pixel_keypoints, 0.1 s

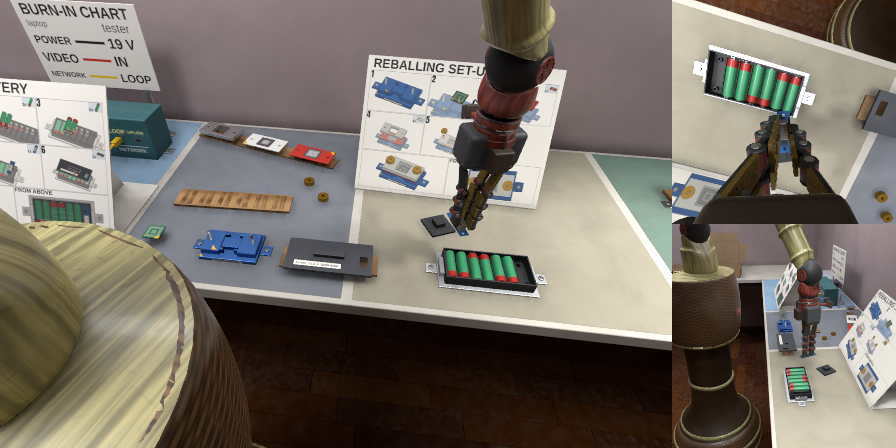R 232 -15 691, -3 72 69, -98 11 -16, 11. Base. Camera 569, 2 -73 -69

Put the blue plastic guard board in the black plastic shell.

R690424467670506468659506473 B500500500
